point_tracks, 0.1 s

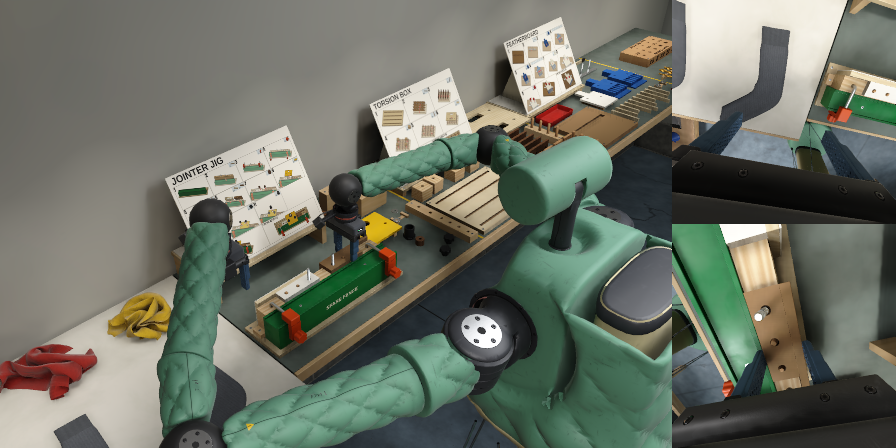R 29 79 1907, 2 81 58, -69 -41 60, 50. L -250 161 1505, 3 82 57, 72 -42 56, 110. Base. Camera 1264, -3 -82 -58
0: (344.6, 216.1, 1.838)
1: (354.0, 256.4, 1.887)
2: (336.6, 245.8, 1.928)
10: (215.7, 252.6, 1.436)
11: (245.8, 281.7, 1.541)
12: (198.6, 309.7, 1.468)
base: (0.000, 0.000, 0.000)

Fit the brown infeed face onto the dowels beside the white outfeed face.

0: (344.3, 216.7, 1.840)
1: (355.6, 258.0, 1.884)
2: (335.0, 245.5, 1.934)
10: (215.8, 252.6, 1.436)
11: (245.8, 281.7, 1.541)
12: (198.6, 309.6, 1.468)
